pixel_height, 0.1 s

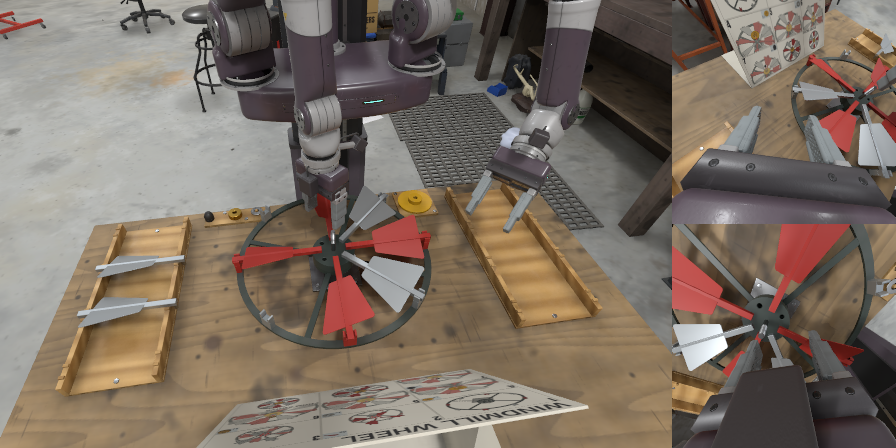R -33 519 546, 0 100 0, -73 0 69, 68. L 275 475 483, -52 62 -59, -75 0 66, 62. Base. Camera 672, -1 71 70, 100 2 0

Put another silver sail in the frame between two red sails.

R297220152500512501500 L489215197
